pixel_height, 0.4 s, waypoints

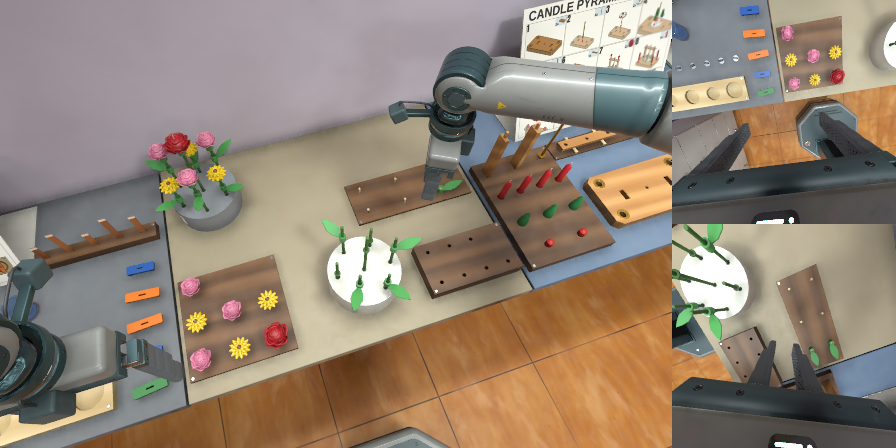R 169 650 442, 0 100 0, 23 0 97, 30. L -294 548 61, 0 100 0, 96 0 29, 128. Base. Camera 793, -2 88 48, 100 2 0

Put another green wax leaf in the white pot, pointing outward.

R442179058501434500500 L120387245500500500500 B500500500
